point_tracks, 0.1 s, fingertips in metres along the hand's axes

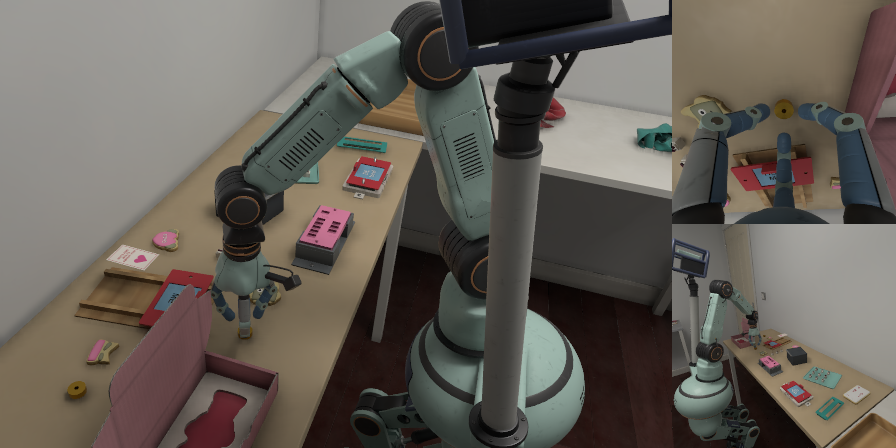R -161 165 959, -7 82 57, -77 32 -56, 38, tips 0 -27 147, 23 14 147, -23 13 147. Base. Camera 1595, 7 -81 -58
0: (241.5, 264.1, 0.891)
1: (257.1, 310.5, 0.975)
2: (228.9, 324.1, 0.943)
3 thumb: (0.000, -0.027, 0.147)
4 index: (0.023, 0.014, 0.147)
5 middle: (-0.023, 0.013, 0.147)
base: (0.000, 0.000, 0.000)

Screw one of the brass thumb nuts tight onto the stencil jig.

0: (241.2, 264.4, 0.890)
1: (257.1, 310.2, 0.975)
2: (228.9, 324.1, 0.943)
